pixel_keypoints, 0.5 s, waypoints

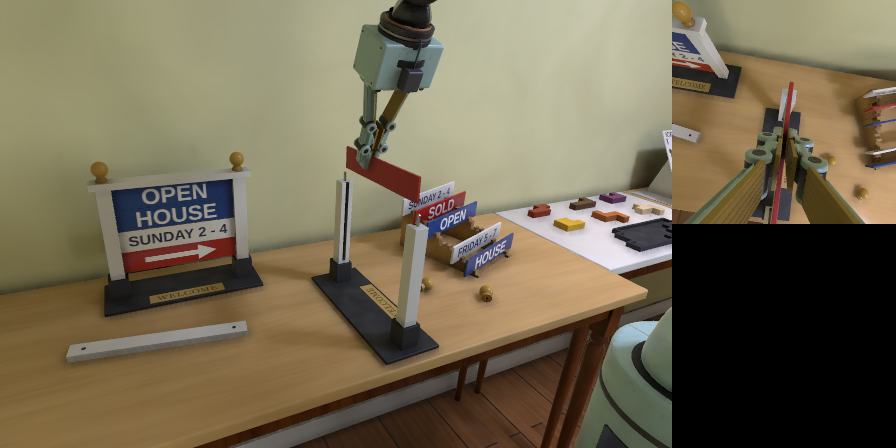R 64 -136 887, -20 72 67, 89 -16 43, 4. Base. Camera 566, 4 -92 -40

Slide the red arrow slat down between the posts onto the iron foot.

R547335514527415514534414511 B500500500
